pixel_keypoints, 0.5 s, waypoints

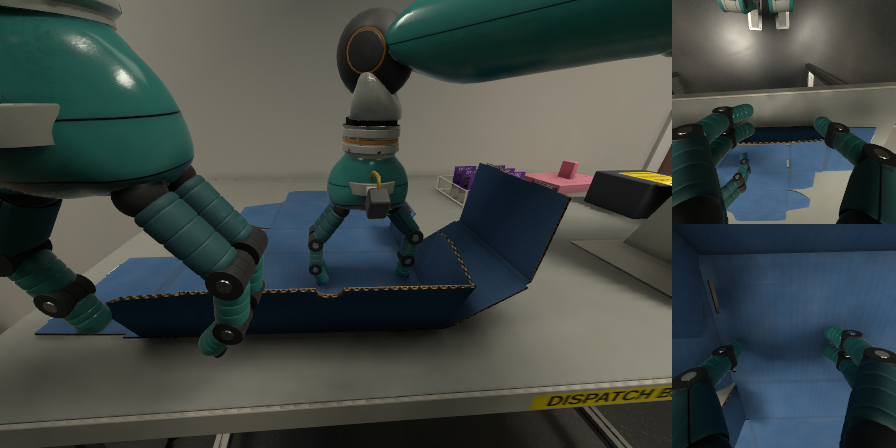R 34 58 341, -1 91 42, -100 2 -6, 89, tips 0 -54 146, 12 52 147, -12 52 147. L -110 58 160, -1 88 48, -100 -3 4, 65, tips 0 42 141, 12 -40 142, -12 -41 142. Base. Head 0 25. Camera 1064, 0 -91 -42

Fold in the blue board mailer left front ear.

R529450525567576518483582521t500502501i500504501m500503500 L286443892291651766399657770t500500500i500498501m500499501 B500500500 E500500
